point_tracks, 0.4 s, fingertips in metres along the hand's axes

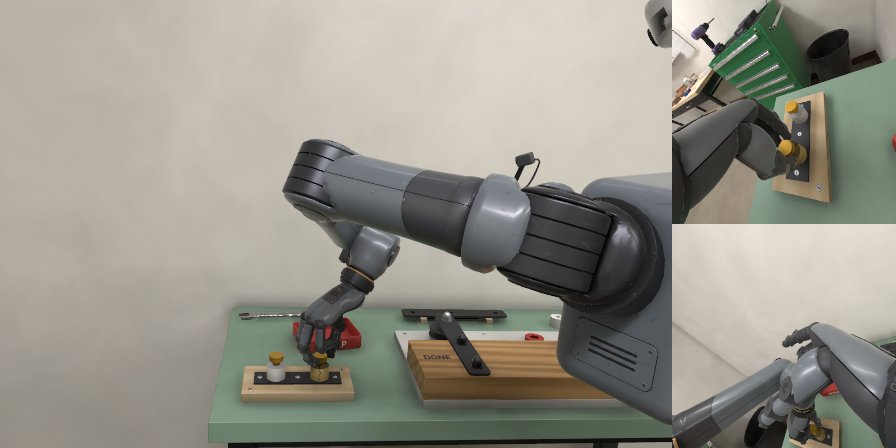R 140 -36 1033, -98 16 -14, -18 -25 95, 71, tips 17 -13 122, 29 105 124, 6 44 75, -13 40 67. L -28 237 1093, -5 96 26, 81 -12 57, 25, tips 17 -26 124, 25 -67 125, 6 -67 125, -13 -40 66. Base. Camera 571, 5 -97 -25
0: (481.3, 191.8, 1.050)
1: (424.4, 208.2, 0.990)
2: (408.3, 196.6, 1.076)
3 thumb: (0.017, -0.013, 0.122)
4 index: (0.029, 0.105, 0.124)
5 middle: (0.006, 0.044, 0.075)
6 ring: (-0.013, 0.040, 0.067)
10: (322.6, 291.2, 1.061)
11: (329.9, 349.4, 1.105)
12: (309.8, 355.3, 1.080)
13 thumb: (0.017, -0.026, 0.124)
14 index: (0.025, -0.067, 0.125)
15 middle: (0.006, -0.067, 0.125)
16 ring: (-0.013, -0.040, 0.066)
base: (0.000, 0.000, 0.000)

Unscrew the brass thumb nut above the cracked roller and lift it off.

0: (481.3, 191.8, 1.049)
1: (424.2, 208.2, 0.990)
2: (408.3, 196.6, 1.076)
4 index: (0.029, 0.105, 0.123)
5 middle: (0.006, 0.043, 0.075)
10: (323.2, 291.3, 1.061)
11: (328.2, 351.4, 1.098)
12: (312.8, 353.7, 1.086)
13 thumb: (0.018, -0.042, 0.119)
14 index: (0.025, -0.058, 0.122)
15 middle: (0.006, -0.058, 0.122)
